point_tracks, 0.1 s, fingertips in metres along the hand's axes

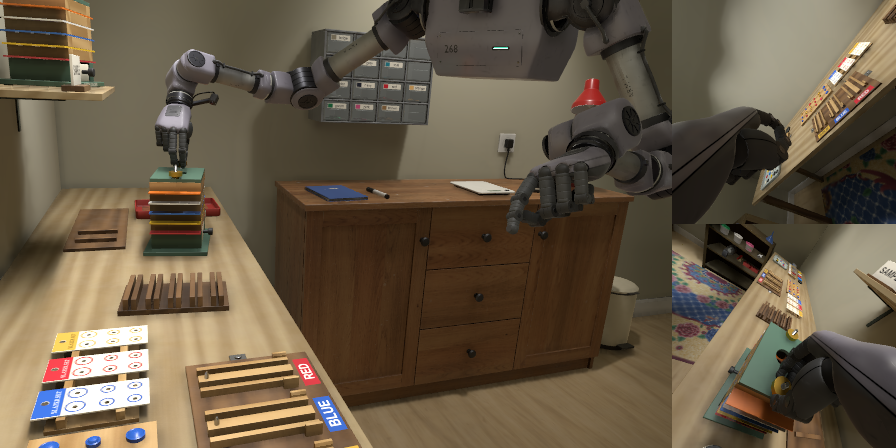R -379 -154 1299, -5 96 27, 6 27 -96, 21, tips 15 29 124, 22 65 125, 5 66 124, -11 40 62, -27 38 56. L 274 20 673, -15 95 -27, 81 28 52, 0, tips 32 -78 94, 26 -110 121, 5 -40 64, -11 -38 59, -27 -36 54. Base. Camera 396, 5 -97 -26
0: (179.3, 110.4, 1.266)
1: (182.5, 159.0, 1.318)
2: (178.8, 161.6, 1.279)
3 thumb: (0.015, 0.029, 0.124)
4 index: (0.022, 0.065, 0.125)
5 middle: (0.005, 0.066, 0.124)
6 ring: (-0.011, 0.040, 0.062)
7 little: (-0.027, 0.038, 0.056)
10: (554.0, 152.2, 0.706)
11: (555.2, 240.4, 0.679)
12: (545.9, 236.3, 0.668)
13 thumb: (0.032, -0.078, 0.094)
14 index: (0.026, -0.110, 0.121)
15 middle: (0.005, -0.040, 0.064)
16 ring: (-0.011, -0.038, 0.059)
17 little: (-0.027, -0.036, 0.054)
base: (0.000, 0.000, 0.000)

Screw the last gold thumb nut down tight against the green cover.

0: (178.9, 110.4, 1.266)
1: (183.6, 159.7, 1.309)
2: (176.6, 161.0, 1.286)
3 thumb: (0.017, 0.047, 0.118)
4 index: (0.021, 0.056, 0.122)
5 middle: (0.005, 0.058, 0.121)
6 ring: (-0.011, 0.040, 0.059)
7 little: (-0.027, 0.038, 0.055)
10: (553.5, 152.2, 0.707)
11: (554.8, 240.3, 0.679)
12: (545.5, 236.2, 0.668)
14 index: (0.027, -0.110, 0.121)
15 middle: (0.005, -0.040, 0.065)
